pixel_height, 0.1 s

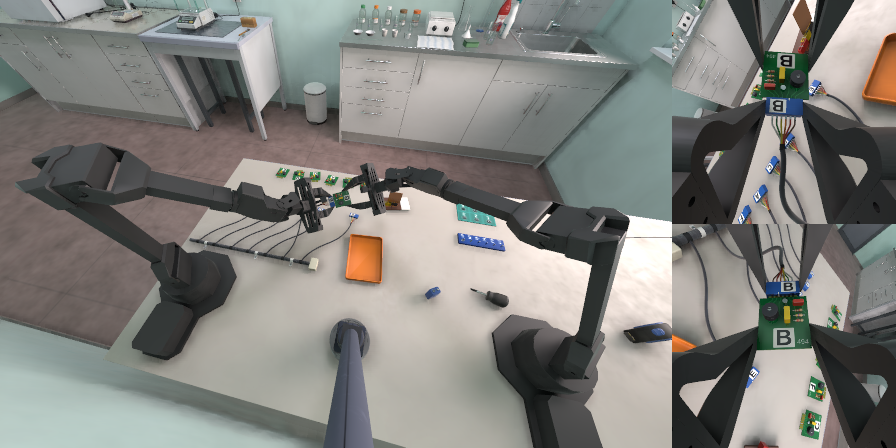R 37 527 471, -79 59 17, -27 -59 76, 44. L -22 526 452, 57 55 60, 25 58 -77, 31. Camera 658, 0 82 57, 100 0 0

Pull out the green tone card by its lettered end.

R347197131500500500490 L328201131500500500490
